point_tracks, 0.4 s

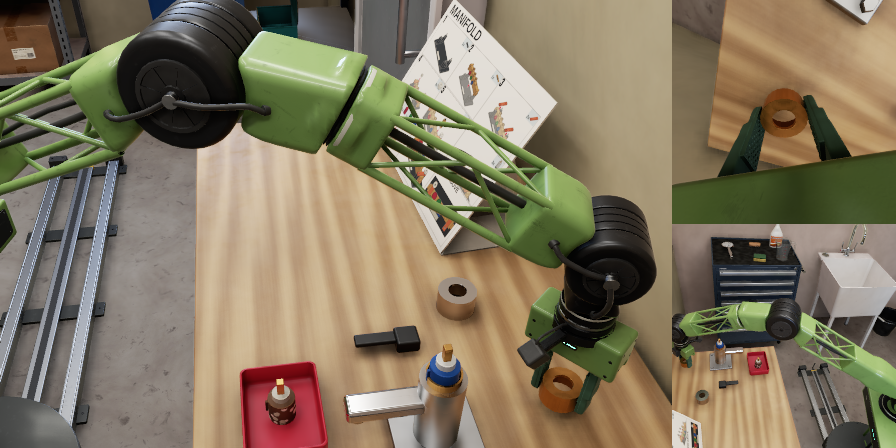R 285 216 857, 0 78 63, -74 -42 53, 49. Camera 1616, 0 -78 -63
0: (579.7, 328.3, 0.782)
1: (584.0, 407.9, 0.839)
2: (534.4, 377.9, 0.876)

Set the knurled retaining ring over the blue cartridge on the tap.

0: (582.0, 279.1, 0.727)
1: (584.7, 357.3, 0.796)
2: (533.0, 347.7, 0.808)
